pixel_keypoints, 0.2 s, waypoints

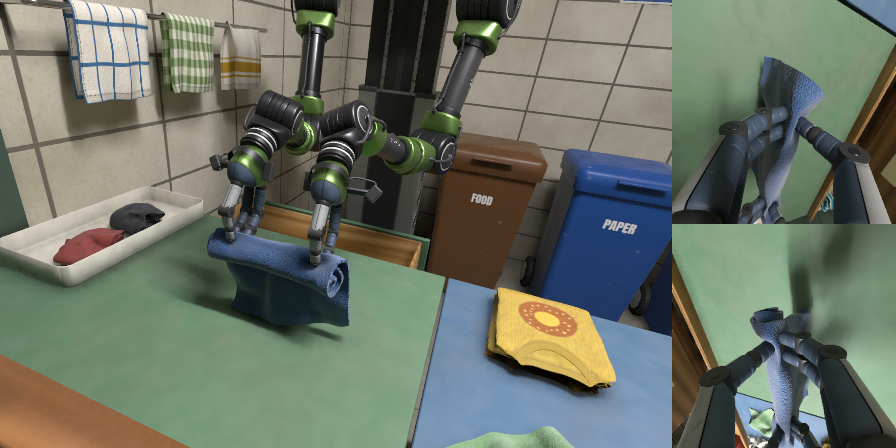R -173 16 672, -20 97 11, 31 -5 95, 6, tips 0 -19 146, 12 3 147, -12 5 147. L -28 51 625, -16 98 10, -19 7 -98, 7, tips 0 19 145, 12 -4 147, -12 -5 147. Base. Camera 1273, 8 -90 -43

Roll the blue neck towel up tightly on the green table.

R428424578416516588421515578t500512496i500489495m500491496 L503448585491547596494545582t500488496i500509496m500509496
